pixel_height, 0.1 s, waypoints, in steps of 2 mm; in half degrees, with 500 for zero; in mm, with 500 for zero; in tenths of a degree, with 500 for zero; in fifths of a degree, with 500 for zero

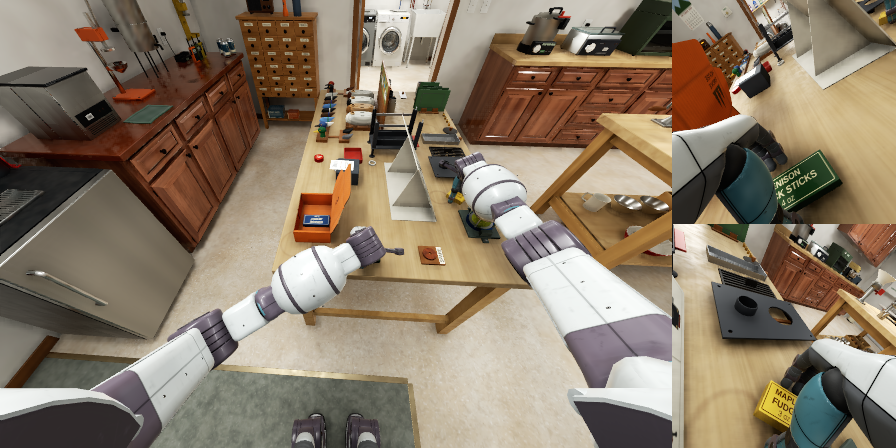R 558 709 770, 0 100 -1, 75 1 66, 70, tips 21 13 153, 29 103 154, 6 103 154. L 89 706 449, -1 100 0, 7 1 -100, 72, tips 21 -12 153, 30 -104 155, 6 -104 155. Base. Head 0 50. Camera 1534, 0 77 64, 100 0 0

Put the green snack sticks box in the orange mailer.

R455195410500500500501t500500500i500500500m500500500 L359253412500500500501t500500500i500500500m500500500 B500500500 E500498
